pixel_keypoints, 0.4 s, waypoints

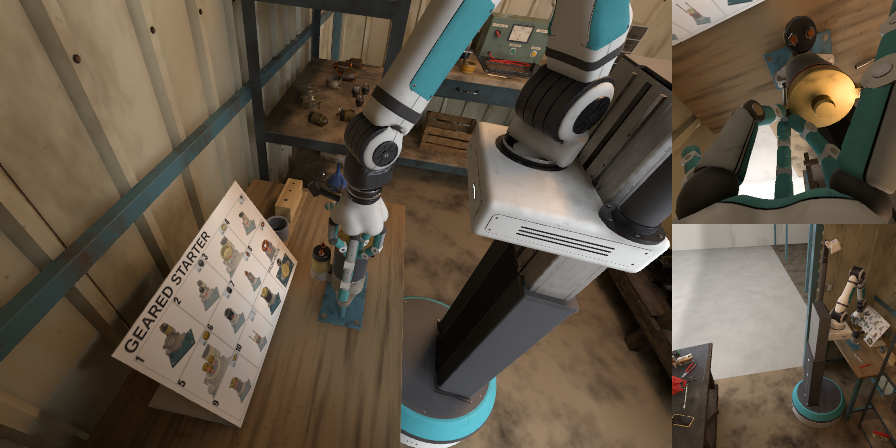R 34 55 633, -8 71 70, 99 -3 14, 7, tips 0 -10 146, 118 -38 124, 7 10 144, -7 10 144, -118 -39 124. Camera 1498, 8 -71 -70

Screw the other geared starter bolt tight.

R524473501512535510520542492t500509495i500500500m496495496r505493495l500500500
